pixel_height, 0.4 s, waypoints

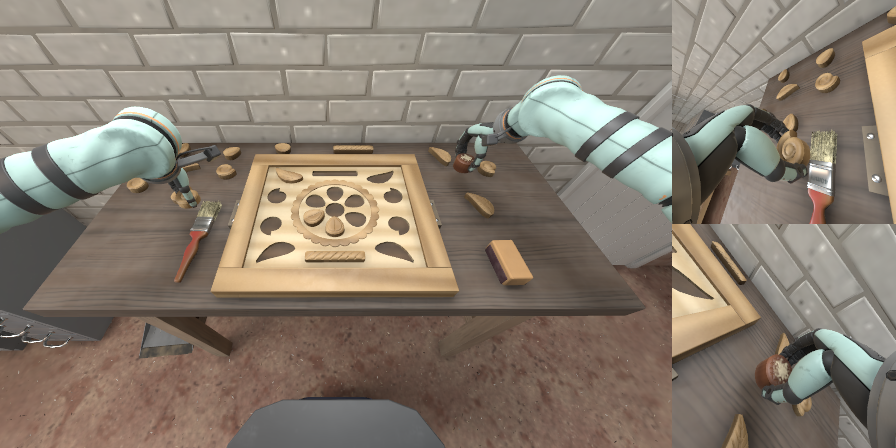R 314 367 482, 0 100 0, -17 0 98, 38, tips 13 12 105, 18 63 105, 3 61 105. L -317 367 365, -1 100 0, 68 0 -73, 43, tips 13 -9 104, 18 -66 105, 3 -64 105. Base. Head 0 40. Camera 451, 0 79 61, 100 0 0

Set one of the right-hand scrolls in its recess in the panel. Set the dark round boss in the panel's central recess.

R470168087499500500485t501515498i500491498m500496499 L243182081500516500486t501485498i500510499m500505499
